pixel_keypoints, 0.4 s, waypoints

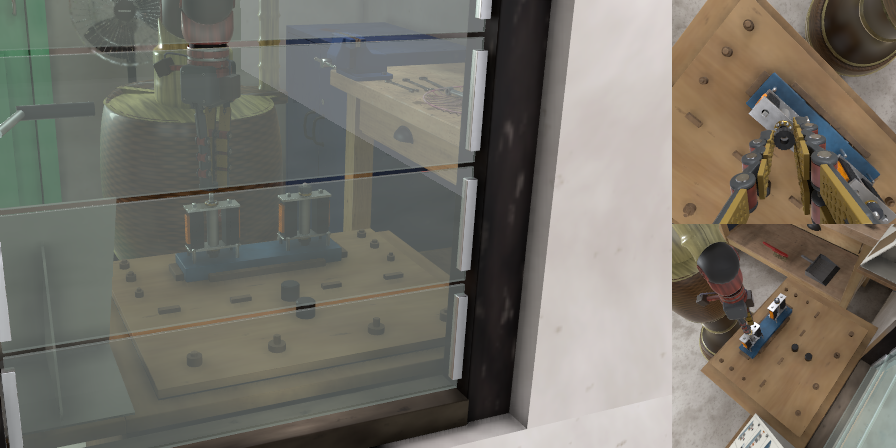R -198 -77 1422, -3 94 34, 36 -31 88, 19. Base. Camera 596, 2 -94 -34

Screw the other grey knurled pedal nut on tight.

R373317500372430506379426494 B500500500
